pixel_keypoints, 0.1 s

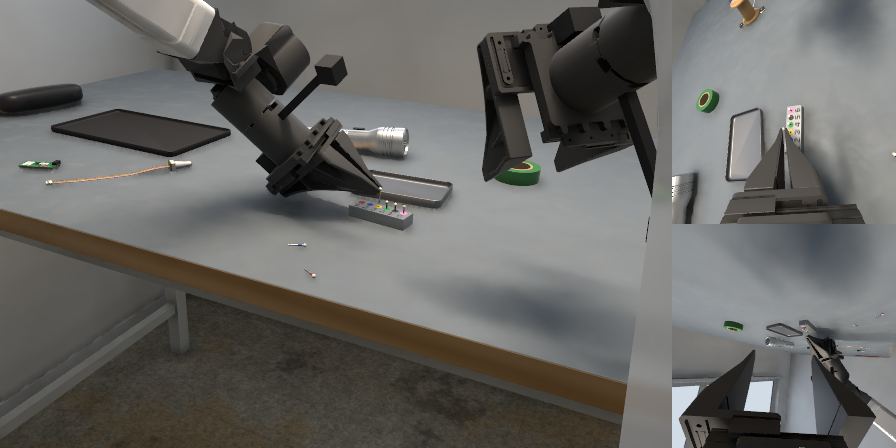R 173 -51 558, -28 20 94, -94 13 -31, 75. L 41 -45 713, 72 66 22, -41 66 -63, 3. Camera 1085, 3 -91 -40

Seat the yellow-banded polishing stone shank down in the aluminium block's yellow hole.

R784342500 L458336500530452502537436498
